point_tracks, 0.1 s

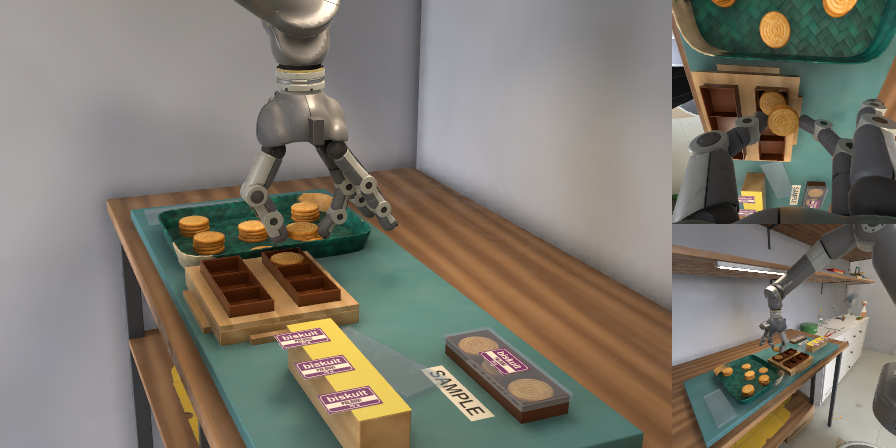R -43 0 1119, 0 94 33, 93 -12 34, 40, tips 0 -33 175, 30 107 171, 0 30 178, -30 108 169. Base. Camera 467, 0 -95 -33
0: (300.3, 132.9, 1.079)
1: (279.8, 226.1, 1.108)
2: (323.3, 220.5, 1.129)
3: (0.000, -0.033, 0.175)
4: (0.030, 0.107, 0.171)
5: (0.000, 0.030, 0.178)
6: (-0.030, 0.108, 0.169)
base: (0.000, 0.000, 0.000)

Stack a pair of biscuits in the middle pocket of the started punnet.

0: (298.9, 144.6, 1.046)
1: (282.8, 239.7, 1.077)
2: (316.7, 235.4, 1.092)
3: (0.000, -0.031, 0.175)
4: (0.030, 0.113, 0.166)
5: (0.000, 0.025, 0.177)
6: (-0.030, 0.108, 0.170)
